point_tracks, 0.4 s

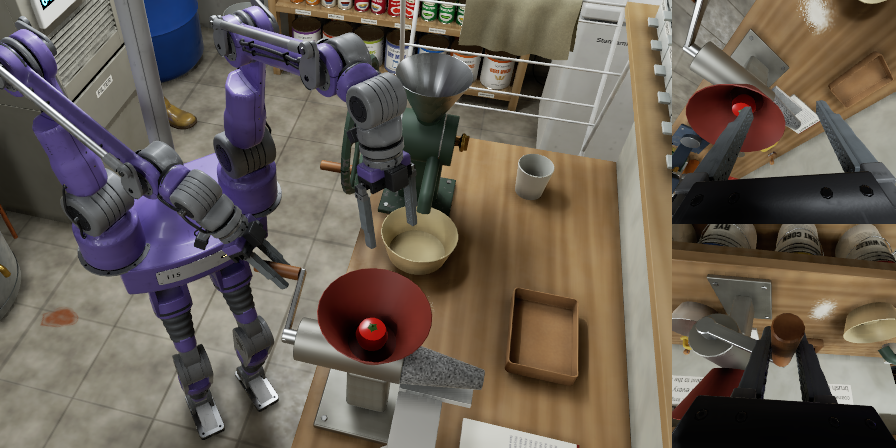R -100 100 1249, 62 63 47, 25 -72 65, 26. L 94 9 1100, 14 81 57, 81 -43 40, 79. Camera 1193, 0 -68 -74
0: (241.1, 236.0, 1.193)
1: (279.9, 284.0, 1.234)
2: (287.0, 265.7, 1.264)
10: (383.3, 167.7, 1.032)
11: (412.5, 215.9, 1.120)
12: (367.5, 240.8, 1.081)

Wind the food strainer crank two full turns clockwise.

0: (219.5, 240.4, 1.084)
1: (263.3, 292.0, 1.126)
2: (270.5, 274.6, 1.152)
10: (383.2, 167.3, 1.033)
11: (412.4, 215.5, 1.121)
12: (367.4, 240.4, 1.081)
